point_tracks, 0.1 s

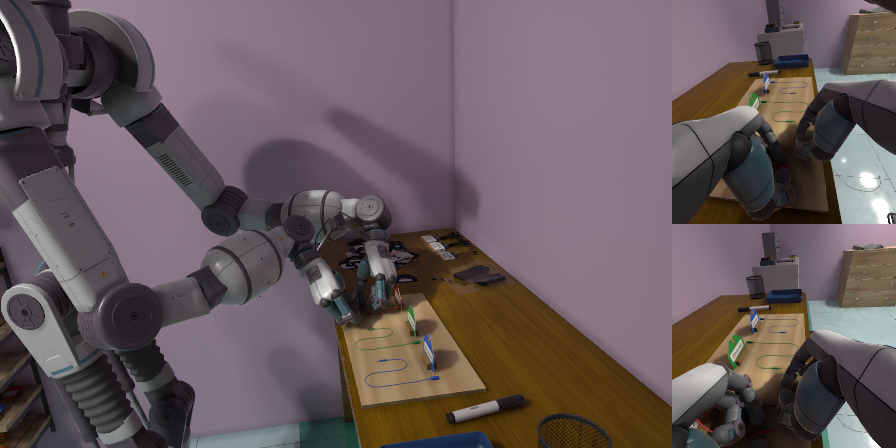R 49 220 1083, 63 74 22, -5 32 -94, 0, tips 24 46 133, 28 67 136, 9 56 79. L 71 207 1141, -30 95 11, -48 -25 84, 4, tips 24 -40 133, 27 -76 135, 8 -55 93. Base. Camera 535, -8 -96 -28
0: (323.0, 281.1, 1.056)
1: (356.2, 316.0, 1.093)
2: (356.2, 320.4, 1.074)
3: (0.024, 0.046, 0.133)
4: (0.028, 0.067, 0.136)
5: (0.009, 0.056, 0.079)
10: (379.6, 261.9, 1.128)
11: (361.5, 306.2, 1.151)
12: (366.8, 310.2, 1.131)
13: (0.024, -0.040, 0.133)
14: (0.027, -0.076, 0.135)
15: (0.008, -0.055, 0.093)
base: (0.000, 0.000, 0.000)

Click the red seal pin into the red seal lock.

0: (323.2, 281.1, 1.056)
1: (356.3, 315.9, 1.093)
2: (356.3, 320.4, 1.074)
3: (0.025, 0.050, 0.131)
4: (0.028, 0.062, 0.134)
10: (379.5, 262.8, 1.128)
11: (361.1, 306.8, 1.152)
12: (366.6, 311.0, 1.131)
13: (0.023, -0.041, 0.134)
